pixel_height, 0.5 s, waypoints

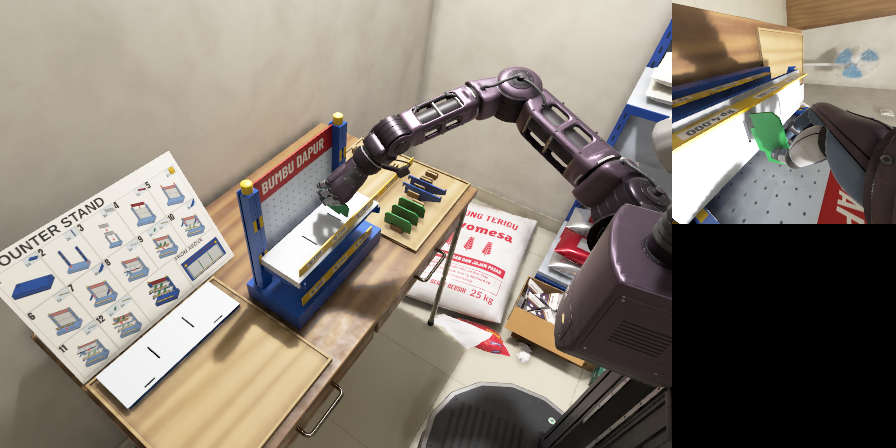R -11 664 725, -51 74 44, -47 19 -86, 0, tips 13 32 104, 18 44 106, 3 43 105, -10 40 103, -23 40 92. Base. Camera 873, 0 72 70, 100 0 0

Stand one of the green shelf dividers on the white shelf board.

R329197207t501511496i499493497m500498499r500499499l500500500 B500500500
